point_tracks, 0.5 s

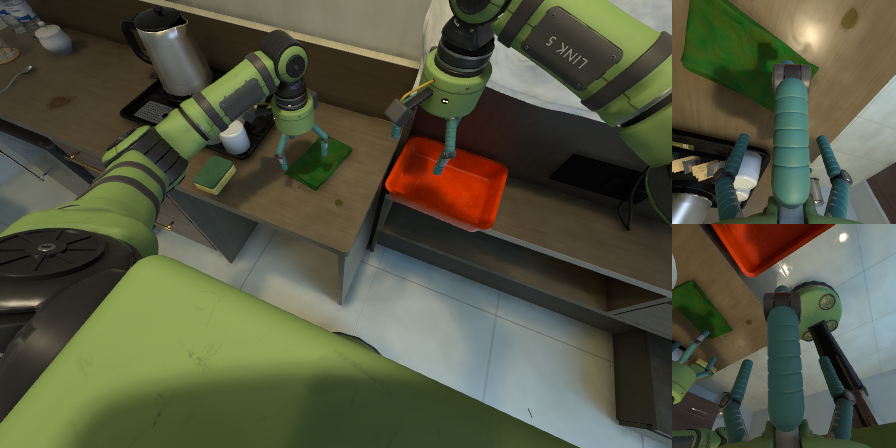R 156 -133 479, 0 49 87, 92 35 -20, 102. L -86 -171 673, 1 49 87, 43 78 -45, 102. Camera 586, 0 -49 -87
0: (451.2, 80.3, 0.374)
1: (391.9, 135.3, 0.491)
2: (461.4, 156.3, 0.467)
10: (292.5, 110.3, 0.568)
11: (309.1, 170.0, 0.645)
12: (290.5, 136.1, 0.700)

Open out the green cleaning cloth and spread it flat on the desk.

0: (450.9, 80.3, 0.374)
1: (391.6, 135.3, 0.491)
2: (461.2, 156.3, 0.467)
10: (295.1, 115.1, 0.577)
11: (308.1, 169.4, 0.661)
12: (294.6, 143.0, 0.703)
